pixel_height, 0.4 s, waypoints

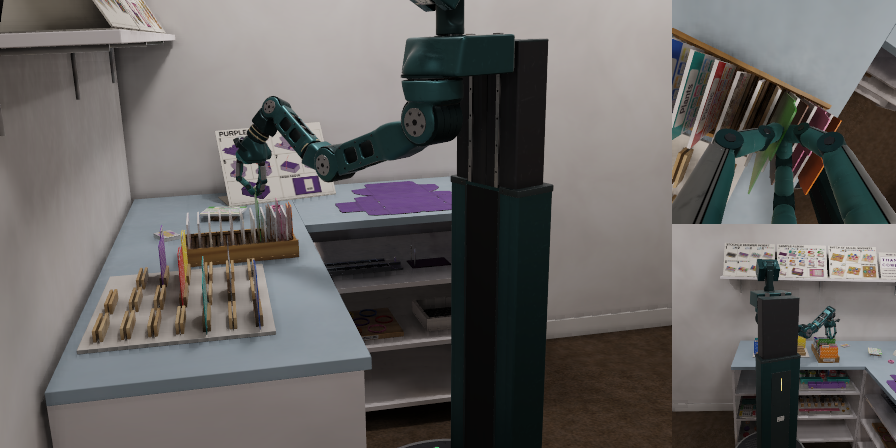R -244 424 2000, -2 98 17, 99 0 11, 0, tips 0 -10 151, 4 2 151, -6 3 151. Base. Camera 603, -1 26 97, 100 4 0

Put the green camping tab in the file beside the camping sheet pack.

R256199150500500500532t500524484i471483473m530483473 B500500499
